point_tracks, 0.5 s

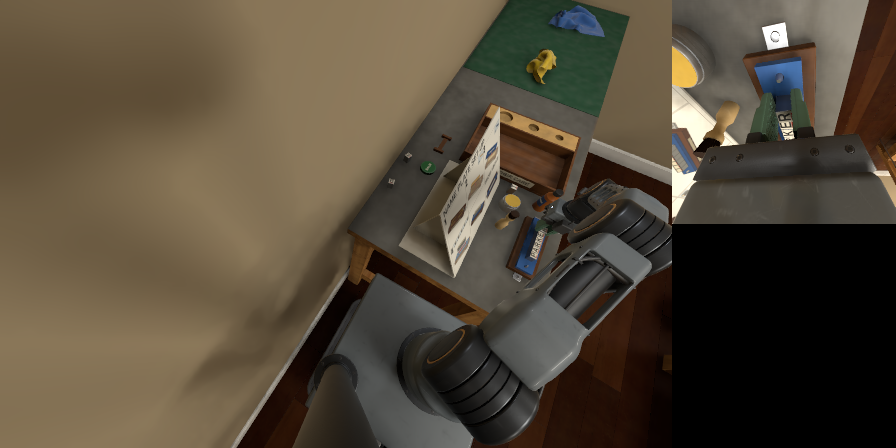R 656 11 809, -6 40 92, 84 52 -18, 19. Base. Head 31 65. Camera 791, 0 -43 -90
0: (579.1, 209.2, 0.699)
1: (537.8, 223.1, 0.812)
2: (550.0, 229.6, 0.805)
base: (0.000, 0.000, 0.000)
head: (0.545, 1.131)

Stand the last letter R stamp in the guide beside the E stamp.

0: (574.1, 208.2, 0.705)
1: (533.6, 222.4, 0.819)
2: (550.5, 230.6, 0.807)
